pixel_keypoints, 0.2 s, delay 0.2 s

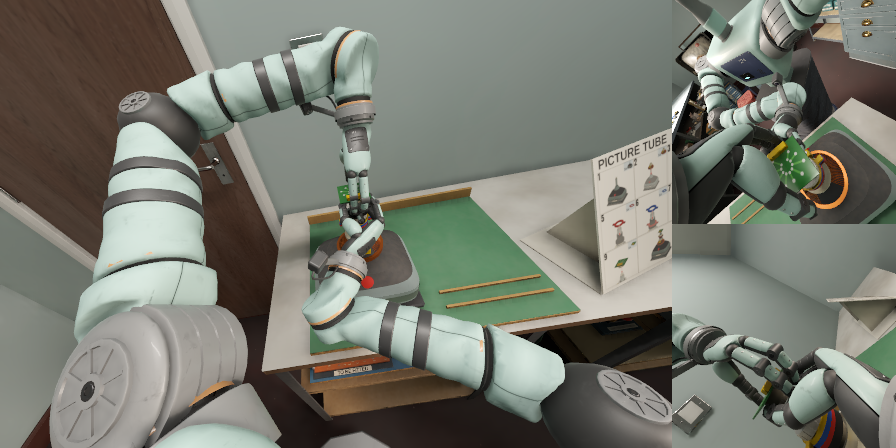R 35 -48 421, -29 -83 48, 96 -28 9, 16, tips 13 19 104, 13 58 105, 5 37 53. L 33 -60 420, 5 60 80, -17 -78 60, 69, tips 13 1 105, 20 -80 105, 5 -79 106. Base. Head 44 32. Camera 1292, -15 -74 -65

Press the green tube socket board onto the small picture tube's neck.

R542546500513463502523459498t500509498i501491498m500500500 L510346504512424495521469462t500500500i500500500m500500500 E500500
